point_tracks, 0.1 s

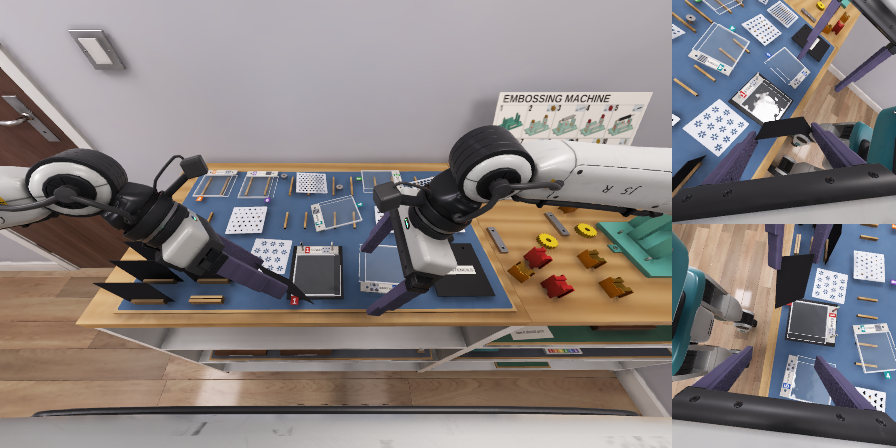R 66 96 415, -34 61 72, -1 -77 64, 114. L -128 92 406, 55 53 64, 61 27 -75, 99. Base. Head 0 50. Camera 1354, 0 -64 -77
0: (407.9, 238.9, 0.329)
1: (375.1, 311.7, 0.372)
2: (366.9, 244.9, 0.458)
10: (202.8, 242.5, 0.329)
11: (278.2, 290.3, 0.361)
12: (253.4, 261.0, 0.450)
base: (0.000, 0.000, 0.000)
head: (-0.001, 0.874)

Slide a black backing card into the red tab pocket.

0: (408.1, 238.8, 0.329)
1: (375.1, 311.6, 0.372)
2: (367.1, 244.8, 0.458)
10: (208.5, 246.1, 0.337)
11: (282.0, 292.4, 0.363)
12: (265.1, 259.7, 0.454)
head: (0.002, 0.873)
